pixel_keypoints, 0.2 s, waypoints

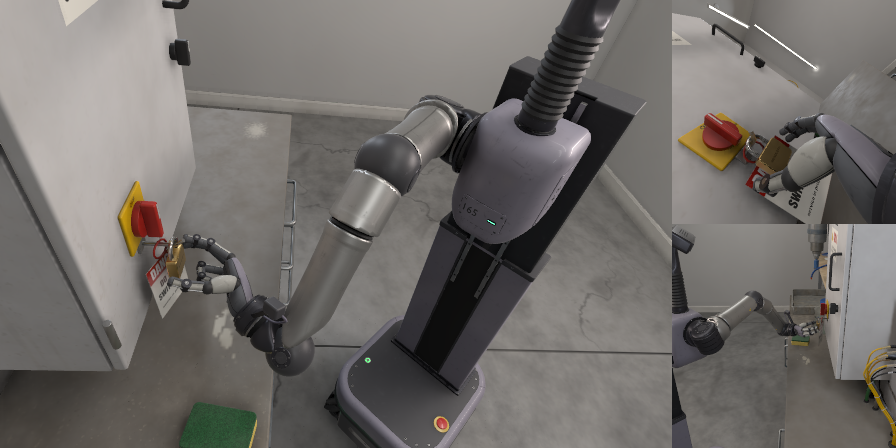R -221 54 609, -90 -30 -30, -3 -68 74, 64, tips 13 1 105, 20 77 105, 5 78 105, -9 34 54. Camera 1531, 11 -72 -68

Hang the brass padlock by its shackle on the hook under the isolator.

R429585498342590498357523503t500500500i500500500m500500500r500500501
